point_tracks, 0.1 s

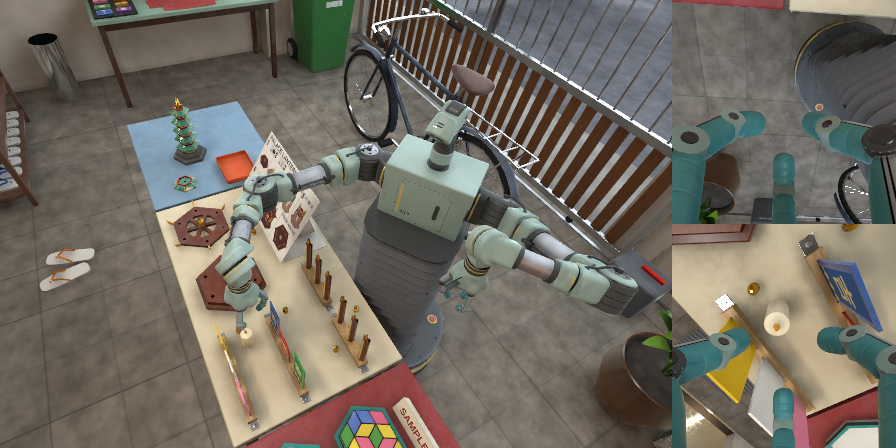R -258 253 1159, -6 64 76, 83 46 -32, 58, tips 0 -37 146, 32 18 147, -32 18 147. L 330 202 1097, -7 65 76, -88 -40 26, 33, tips 0 24 147, 21 -12 147, -21 -12 147. Base. Camera 1241, 7 -65 -76
0: (240.2, 289.5, 1.067)
1: (235.1, 304.0, 1.171)
2: (255.6, 318.3, 1.146)
3: (0.000, -0.037, 0.146)
4: (0.032, 0.018, 0.147)
5: (-0.032, 0.018, 0.147)
10: (470.4, 272.7, 1.006)
11: (446.9, 293.0, 1.104)
12: (465.5, 301.7, 1.090)
13: (0.000, 0.024, 0.147)
14: (0.021, -0.012, 0.147)
15: (-0.021, -0.012, 0.147)
base: (0.000, 0.000, 0.000)

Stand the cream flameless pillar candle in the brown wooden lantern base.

0: (238.6, 303.4, 1.102)
1: (233.6, 316.5, 1.205)
2: (253.4, 330.8, 1.180)
10: (470.4, 272.7, 1.006)
11: (446.9, 293.0, 1.104)
12: (465.4, 301.6, 1.090)
